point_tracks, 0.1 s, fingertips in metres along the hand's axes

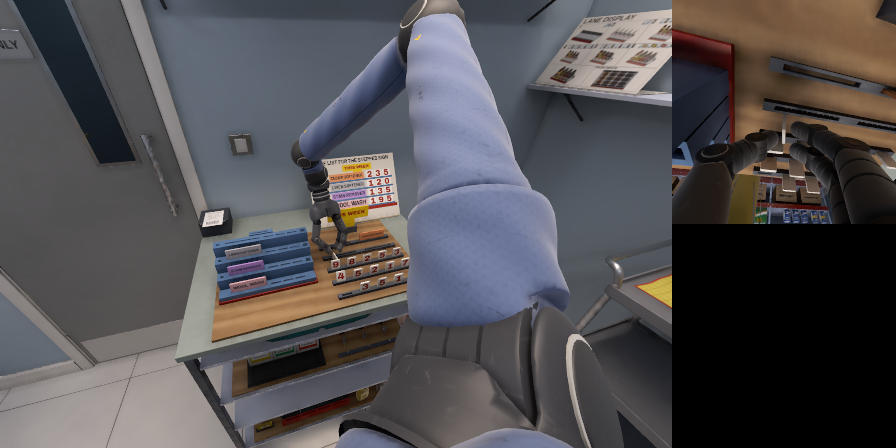R -12 82 932, 21 94 28, 89 -30 35, 14, tips 0 -19 177, 15 18 178, -15 18 178. Base. Head -51 33. Camera 1517, 0 -83 -56
0: (324.5, 214.2, 0.898)
1: (327.5, 247.2, 0.926)
2: (335.9, 244.0, 0.938)
3 thumb: (0.000, -0.019, 0.177)
4 index: (0.015, 0.018, 0.178)
5 middle: (-0.015, 0.018, 0.178)
base: (0.000, 0.000, 0.000)
head: (-0.897, 0.582)

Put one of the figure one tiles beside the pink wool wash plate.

0: (324.6, 214.9, 0.898)
1: (327.4, 247.8, 0.926)
2: (335.9, 244.6, 0.938)
